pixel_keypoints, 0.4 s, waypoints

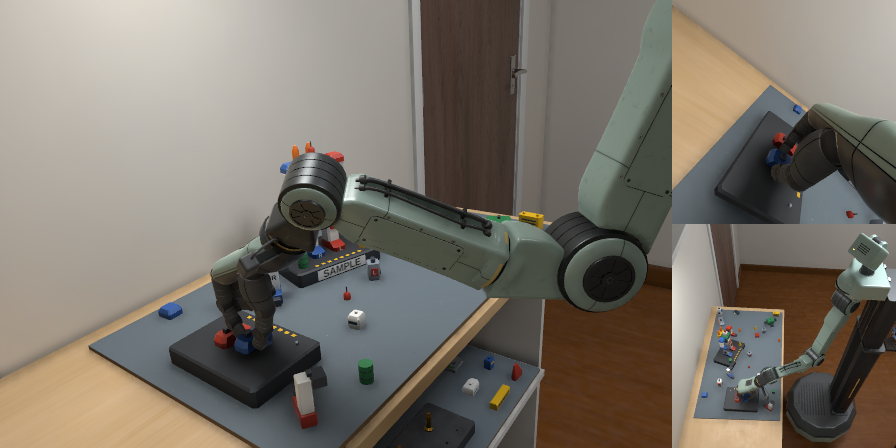R -122 154 769, 5 92 39, -76 -22 61, 9, tips 20 37 148, 21 77 150, 8 54 76, -13 51 67. Base. Camera 476, -8 -93 -36

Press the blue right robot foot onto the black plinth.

R405557505419674508410667501t502519494i503482495m500500500r500499500 B500500500
